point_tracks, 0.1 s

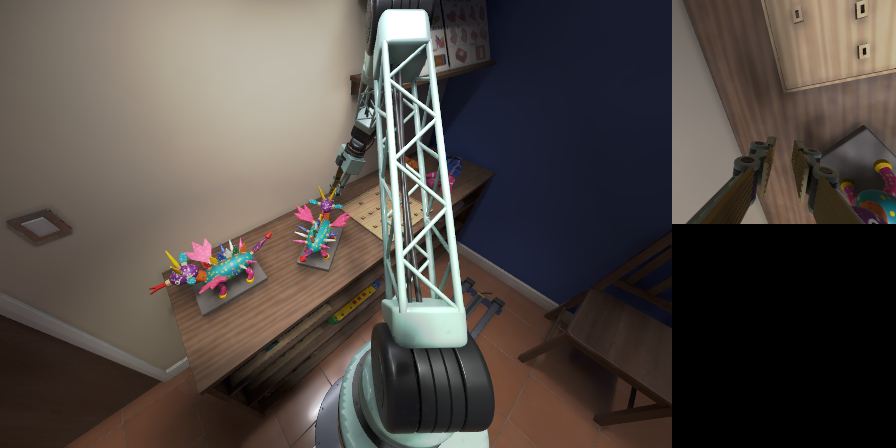R -12 -159 1145, -38 66 65, 33 75 -57, 26. Camera 832, 0 -71 -70
0: (342.1, 173.1, 1.067)
1: (331.2, 188.9, 1.158)
2: (334.1, 195.0, 1.132)

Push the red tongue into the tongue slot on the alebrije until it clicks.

0: (354.0, 174.9, 1.080)
1: (341.7, 190.9, 1.166)
2: (345.0, 196.8, 1.139)
